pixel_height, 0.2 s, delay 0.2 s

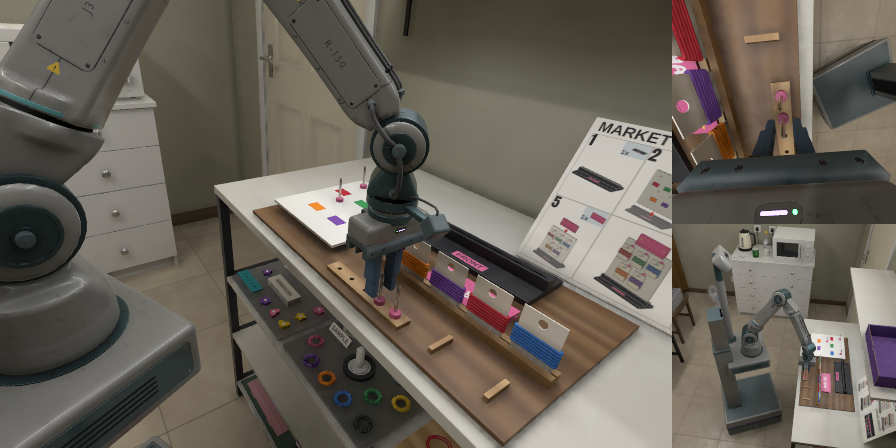R 85 356 486, -1 100 1, -83 0 -56, 24. Base. Camera 409, 2 47 88, 100 -5 0

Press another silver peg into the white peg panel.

R379291039500500500500 B500500500
